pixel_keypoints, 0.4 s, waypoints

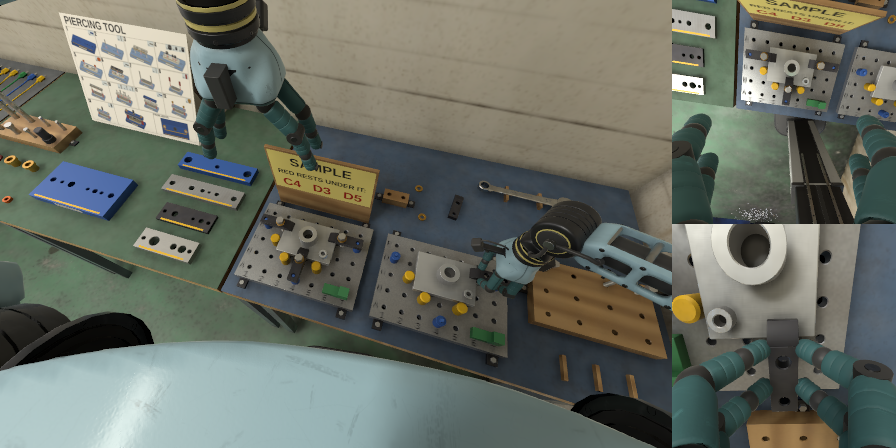R 343 116 602, 0 49 87, 30 -83 47, 18, tips 18 -17 129, 19 16 129, -19 17 129, -19 -17 130. L -95 -102 352, 0 49 87, 99 13 -7, 112, tips 19 66 131, 19 -66 131, -19 -66 131, -19 66 131. Base. Camera 654, 0 -49 -87

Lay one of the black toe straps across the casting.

R682548516650585519651571508t500518493i500471484m500470484r500530484 L395236501476389500378373501 B500500500
